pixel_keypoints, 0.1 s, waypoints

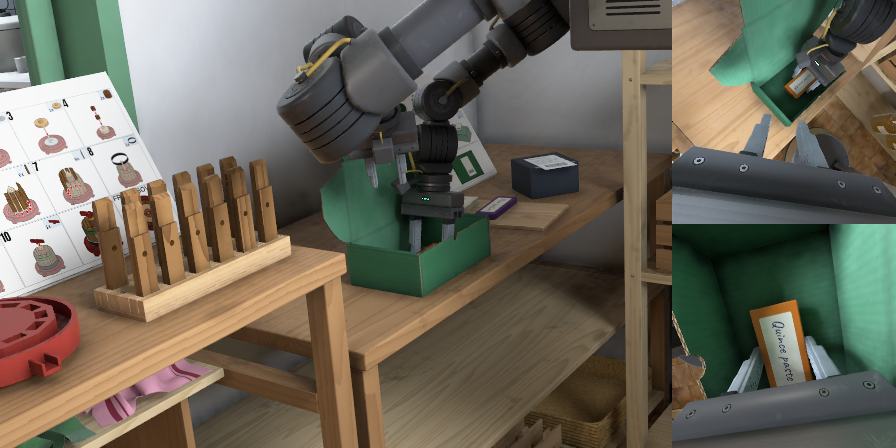R 178 57 1771, -3 99 12, -79 -9 61, 57. L 86 -78 1556, 15 64 75, 99 -13 -8, 36. Base. Camera 1331, -10 -95 -28

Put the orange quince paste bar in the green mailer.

R596454501609551502578544500 L543351501567425501534432501 B500500500
